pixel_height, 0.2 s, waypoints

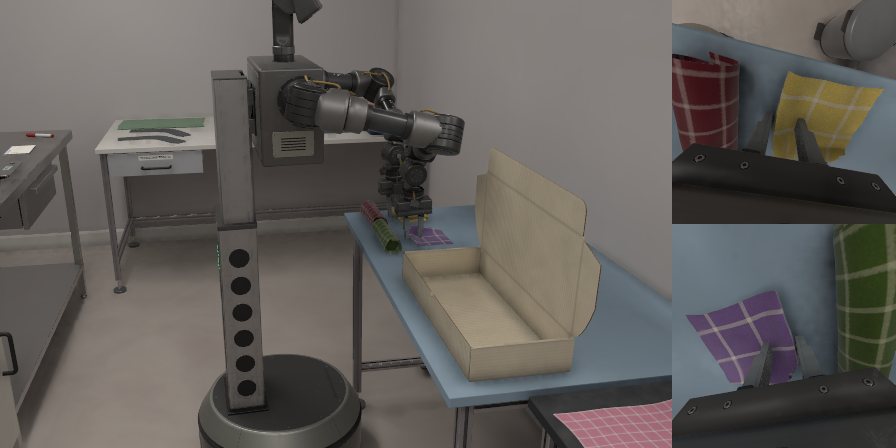R 243 758 2010, 4 100 6, -99 5 -16, 33. L 206 759 2226, 6 100 -5, 99 -5 16, 32. Base. Camera 776, 0 34 94, 100 1 0

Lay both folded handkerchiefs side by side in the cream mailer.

R412234014500500500500 L395212014 B500500500
